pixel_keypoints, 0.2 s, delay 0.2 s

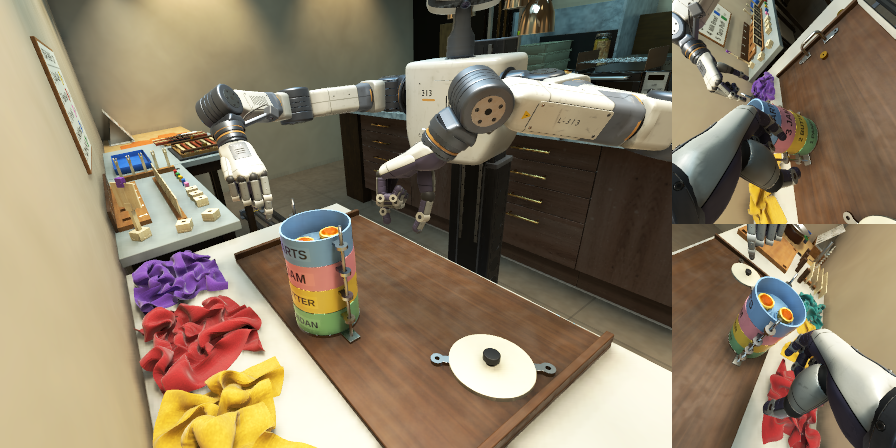R -154 -32 730, 10 90 43, 47 34 -81, 51, tips 15 4 125, 15 93 124, 5 47 88, -10 39 74, -21 38 63. L 112 -6 607, -7 96 26, 74 22 -63, 28, tips 15 -17 124, 15 -76 125, 6 -44 74, -10 -40 66, -22 -39 60. Base. Camera 488, -10 -90 -43

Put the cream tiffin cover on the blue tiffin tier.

R412390500416464524434489473t501460481i506537484m499579522r498585534l489585523 L573387500578499497552489503t500500500i500501500m500500500r500500500l500500500 B500500500
